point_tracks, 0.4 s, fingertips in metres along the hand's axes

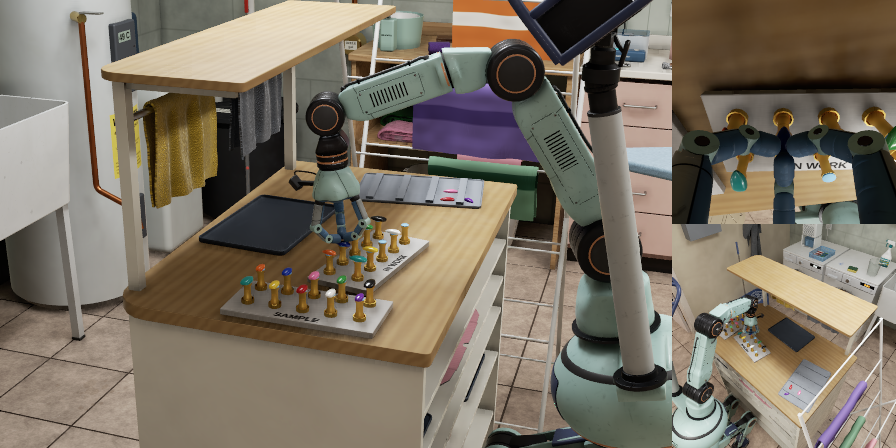R 13 33 1835, 12 94 31, 85 -26 45, 7, tips 0 -12 132, 10 6 132, -9 6 132. Base. Camera 1600, 0 -93 -36
0: (334.2, 180.4, 1.798)
1: (335.8, 241.7, 1.829)
2: (347.7, 238.0, 1.841)
3 thumb: (0.000, -0.012, 0.132)
4 index: (0.010, 0.006, 0.132)
5 middle: (-0.009, 0.006, 0.132)
base: (0.000, 0.000, 0.000)

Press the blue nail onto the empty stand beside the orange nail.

0: (334.6, 184.7, 1.800)
1: (337.6, 245.3, 1.833)
2: (346.4, 242.6, 1.842)
3 thumb: (0.000, -0.007, 0.130)
4 index: (0.005, 0.002, 0.129)
5 middle: (-0.004, 0.003, 0.129)
